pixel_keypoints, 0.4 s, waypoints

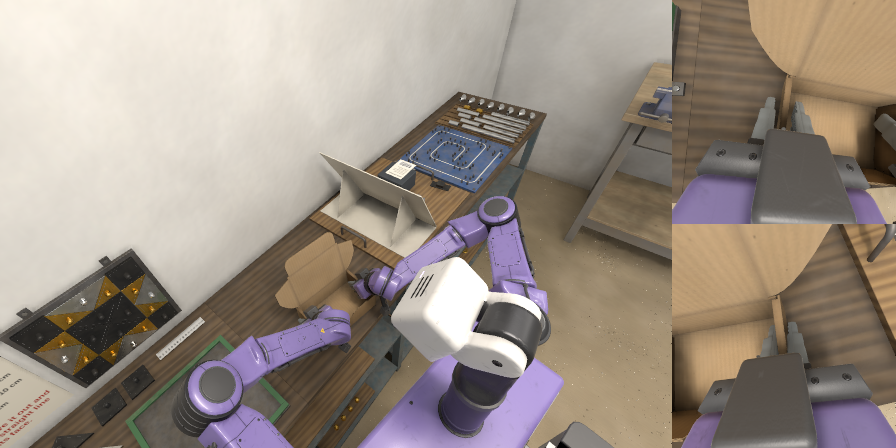R 62 195 1123, -38 16 91, 75 -52 40, 14. L -84 281 1007, -38 16 91, 75 -52 40, 26. Base. Camera 976, -9 -69 -72

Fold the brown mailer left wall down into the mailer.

R535587502515590504521583500 L477635419480630434459656420 B500500500
